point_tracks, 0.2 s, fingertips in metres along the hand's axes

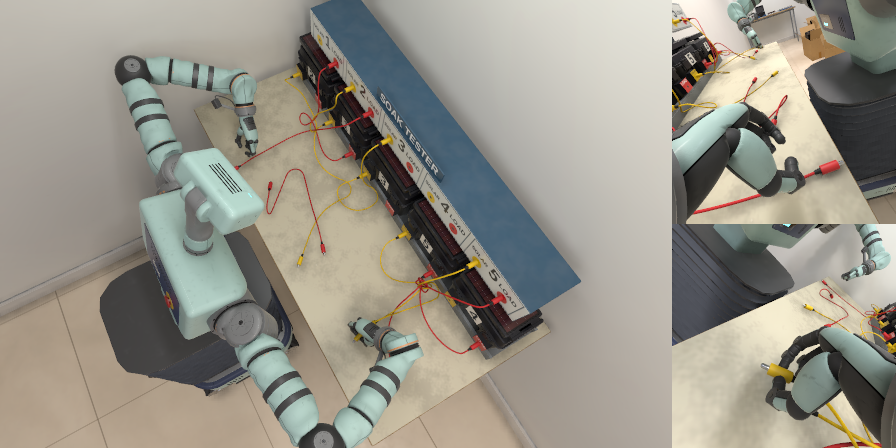R 63 306 1202, -16 44 88, -61 -75 27, 2, tips 15 28 90, 18 48 91, 6 37 54. L -290 -226 1373, -38 62 68, -66 -70 27, 11, tips 14 -22 91, 14 -56 91, 5 -37 63. Base. Camera 1265, 2 -38 -93
0: (367.8, 324.1, 1.096)
1: (360.4, 338.0, 1.199)
2: (355.5, 331.5, 1.204)
3 thumb: (0.015, 0.028, 0.090)
4 index: (0.018, 0.048, 0.091)
5 middle: (0.006, 0.037, 0.054)
10: (252.0, 120.6, 1.291)
11: (239.3, 147.3, 1.377)
12: (245.4, 153.9, 1.369)
13 thumb: (0.014, -0.022, 0.091)
14 index: (0.014, -0.056, 0.091)
15 middle: (0.005, -0.037, 0.063)
base: (0.000, 0.000, 0.000)

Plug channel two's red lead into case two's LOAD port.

0: (362.5, 326.5, 1.083)
1: (362.7, 336.8, 1.191)
2: (357.1, 331.9, 1.196)
3 thumb: (0.016, 0.036, 0.086)
4 index: (0.018, 0.039, 0.086)
5 middle: (0.006, 0.038, 0.052)
10: (251.6, 121.8, 1.293)
11: (238.9, 148.3, 1.380)
12: (245.1, 155.1, 1.371)
14 index: (0.014, -0.057, 0.092)
15 middle: (0.005, -0.037, 0.062)
